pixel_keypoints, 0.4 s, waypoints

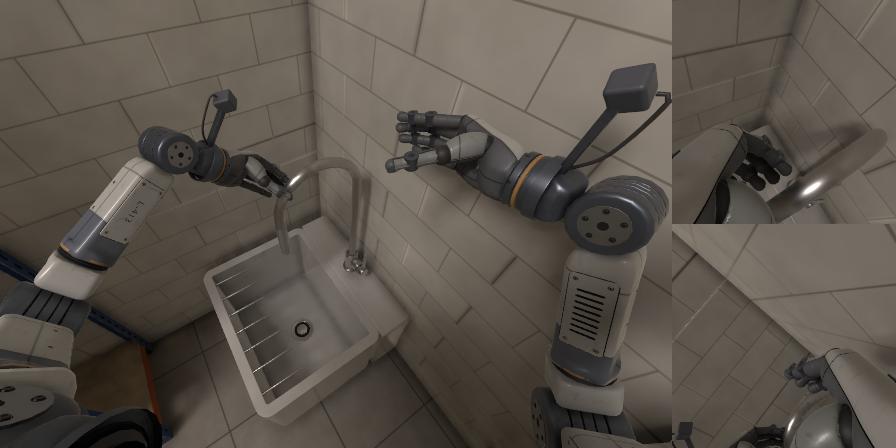R 84 -107 371, -96 -9 28, 26 -68 69, 96, tips 15 -12 123, 21 106 124, 4 106 125, -13 107 122, -28 104 102. L -103 -72 584, 75 48 46, 20 48 -85, 50, tips 15 -14 124, 21 -78 126, 4 -79 125, -12 -79 122, -27 -81 110. Camera 1193, 0 -63 -78

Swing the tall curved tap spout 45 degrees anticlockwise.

R668375500 L404401520458461527456444511t500492500i500505500m500503500r500502500l500501500
